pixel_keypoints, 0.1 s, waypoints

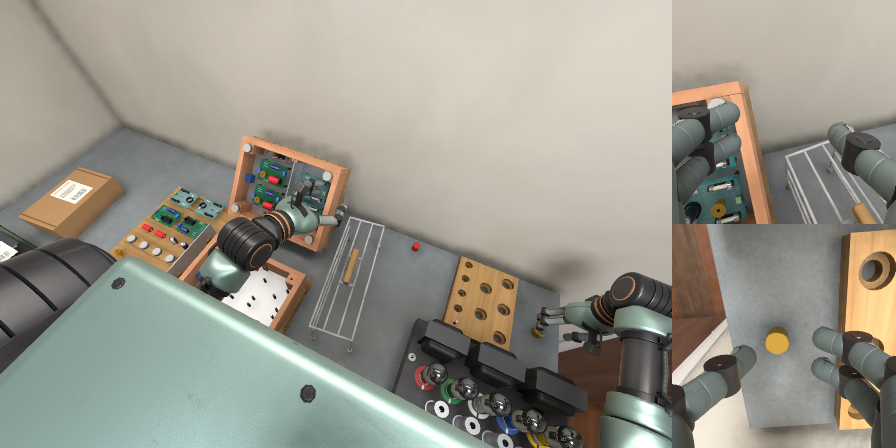R 536 260 672, -1 57 82, -89 -39 26, 37, tips 0 -28 146, 12 27 147, -12 27 147. L -15 -59 629, 57 -39 72, 76 59 -28, 59, tips 0 39 146, 12 -37 147, -12 -37 147. Base. Camera 1609, 0 -56 -83

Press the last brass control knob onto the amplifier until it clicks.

R753630550731660543703643544t500501500i500500500m500500500 L457490500507476499479445502t500500501i500500500m500500500 B500500500
